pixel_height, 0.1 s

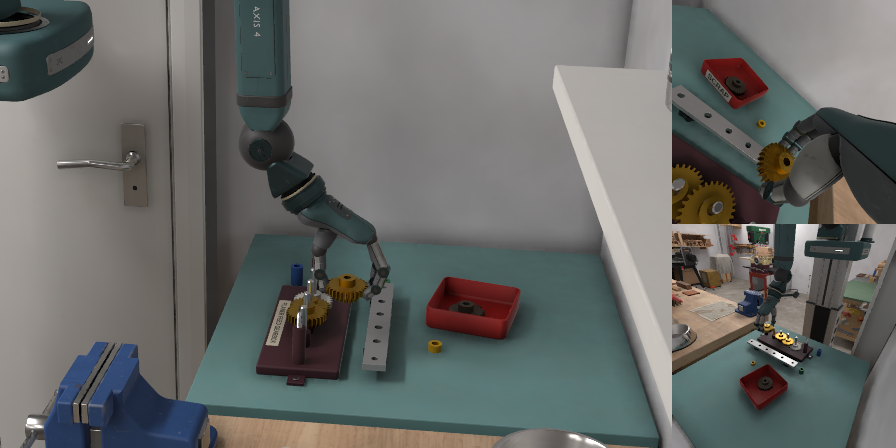R 36 664 1436, 1 100 0, 99 -1 -16, 47, tips 15 15 124, 21 78 126, 4 77 125. Camera 775, 1 37 93, 100 -3 0

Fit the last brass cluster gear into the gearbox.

R314283111500502501485t501516497i499489499m501495499
